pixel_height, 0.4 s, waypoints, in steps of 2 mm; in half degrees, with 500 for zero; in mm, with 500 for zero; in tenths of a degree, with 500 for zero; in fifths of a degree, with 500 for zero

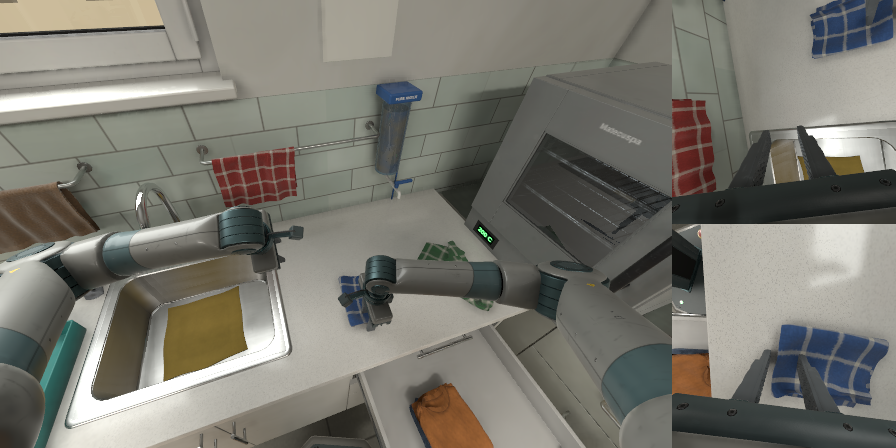R 95 744 345, -2 100 7, -22 -8 97, 43. L -156 548 445, 2 85 52, 25 50 -83, 43. Base. Head 3 45. Camera 1668, 0 71 71, 100 0 0

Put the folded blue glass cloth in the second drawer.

R367317461500500500494 L277250560 B500500500
